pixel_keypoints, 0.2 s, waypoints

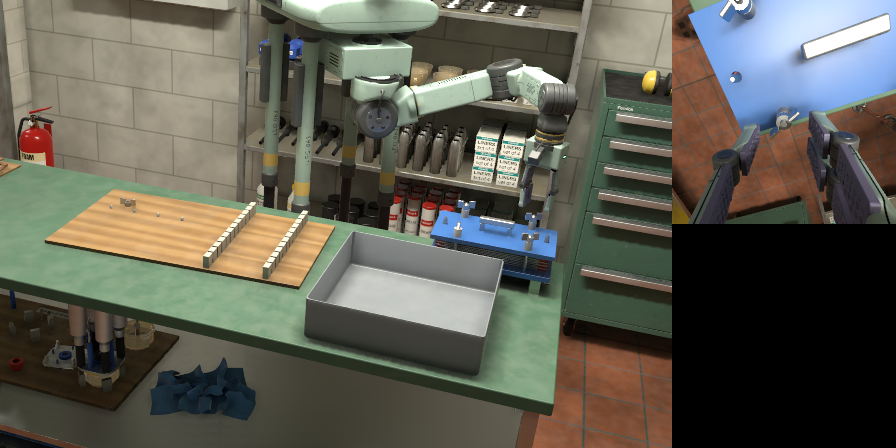R 470 -54 1865, -7 90 42, -81 -30 50, 45. Base. Camera 870, 7 -91 -42

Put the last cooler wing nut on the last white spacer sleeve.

R707392500708469502688459498
